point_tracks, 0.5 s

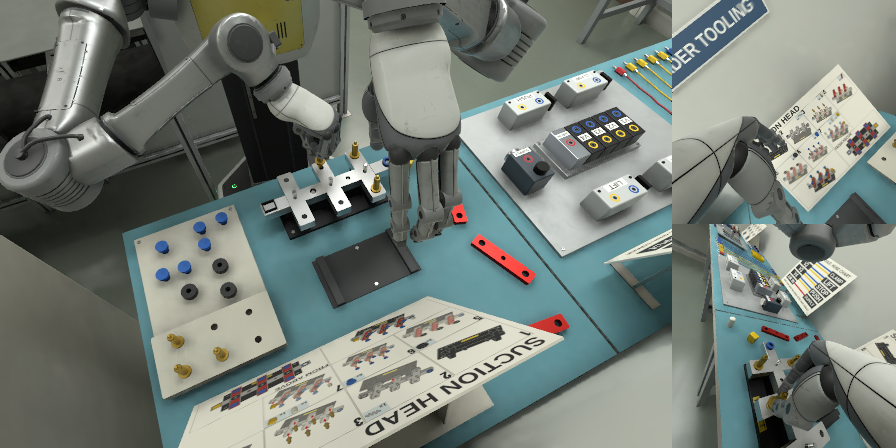R -31 -136 706, 2 52 85, 94 29 -19, 0, tips 17 39 133, 17 61 135, 7 49 68, -11 46 61. L 56 -43 394, 0 51 86, -25 -83 49, 104, tips 9 10 133, 25 -112 135, 7 -113 135, -11 -113 131. Base. Camera 642, 0 -51 -86
0: (314.9, 99.6, 0.604)
1: (313.8, 149.5, 0.708)
2: (323.7, 152.1, 0.704)
3: (0.017, 0.039, 0.133)
4: (0.017, 0.061, 0.135)
5: (0.007, 0.049, 0.068)
6: (-0.011, 0.046, 0.061)
10: (406.2, 89.1, 0.290)
11: (370.2, 139.9, 0.424)
12: (408.3, 231.9, 0.363)
13: (0.009, 0.010, 0.133)
14: (0.025, -0.112, 0.135)
15: (0.007, -0.113, 0.135)
16: (-0.011, -0.113, 0.131)
base: (0.000, 0.000, 0.000)

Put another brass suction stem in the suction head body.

0: (315.5, 106.1, 0.614)
1: (314.4, 154.3, 0.719)
2: (324.2, 156.9, 0.715)
3: (0.018, 0.052, 0.128)
4: (0.019, 0.048, 0.129)
10: (406.4, 89.0, 0.291)
11: (370.3, 139.8, 0.424)
12: (408.4, 231.9, 0.363)
